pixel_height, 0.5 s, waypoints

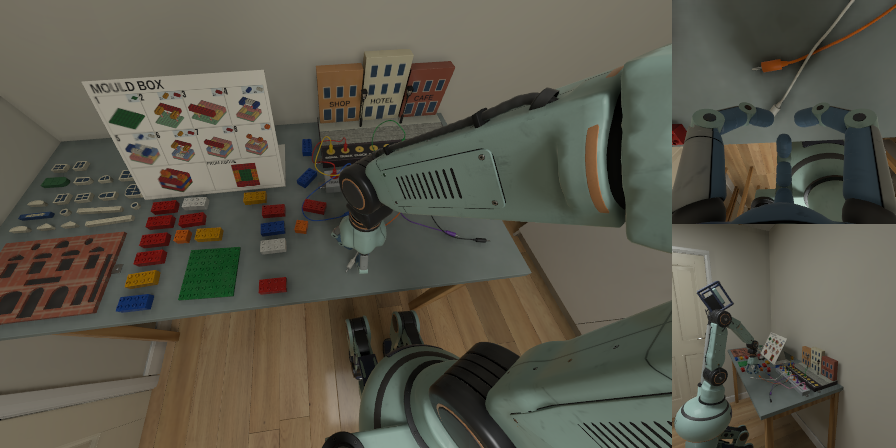R 53 500 211, 0 100 0, 89 0 -45, 26, tips 0 -21 133, 19 11 132, -18 11 132. Base. Camera 552, 0 87 50, 100 0 0

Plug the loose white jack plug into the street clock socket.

R354255054500509500498t500501500i499500500m501499500 B500500500
